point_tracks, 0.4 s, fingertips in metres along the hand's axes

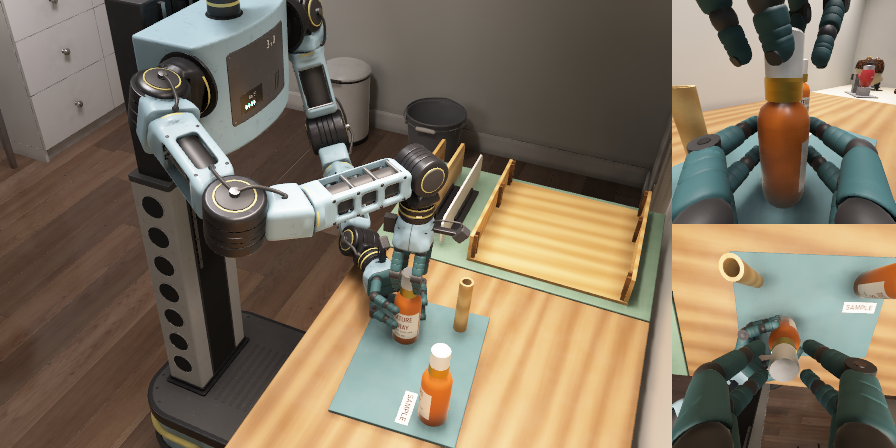R 132 91 1206, -1 80 60, -31 57 -76, 38, tips 18 -27 131, 19 27 131, -19 26 131, -19 -26 131. L 132 162 1256, 37 55 -74, -93 22 -30, 41, tips 18 28 131, 19 -29 131, -19 -29 130, -19 28 131. Base. Camera 953, 0 -80 -60
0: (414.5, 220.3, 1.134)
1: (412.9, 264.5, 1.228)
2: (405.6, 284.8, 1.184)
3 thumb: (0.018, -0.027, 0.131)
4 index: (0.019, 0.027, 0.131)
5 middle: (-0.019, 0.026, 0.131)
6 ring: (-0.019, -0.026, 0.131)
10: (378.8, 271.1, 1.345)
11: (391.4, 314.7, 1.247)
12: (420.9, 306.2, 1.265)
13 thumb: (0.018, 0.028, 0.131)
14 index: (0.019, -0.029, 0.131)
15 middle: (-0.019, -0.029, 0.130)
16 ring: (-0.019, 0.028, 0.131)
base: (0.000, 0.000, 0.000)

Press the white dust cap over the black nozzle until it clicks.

0: (414.7, 216.7, 1.129)
1: (413.0, 261.5, 1.222)
2: (405.8, 281.4, 1.179)
4 index: (0.019, 0.027, 0.132)
5 middle: (-0.019, 0.027, 0.131)
6 ring: (-0.019, -0.026, 0.132)
10: (378.8, 271.1, 1.346)
11: (394.9, 313.7, 1.249)
12: (417.3, 307.2, 1.263)
13 thumb: (0.019, 0.007, 0.124)
14 index: (0.020, 0.006, 0.117)
15 middle: (-0.018, 0.006, 0.116)
16 ring: (-0.018, -0.007, 0.116)
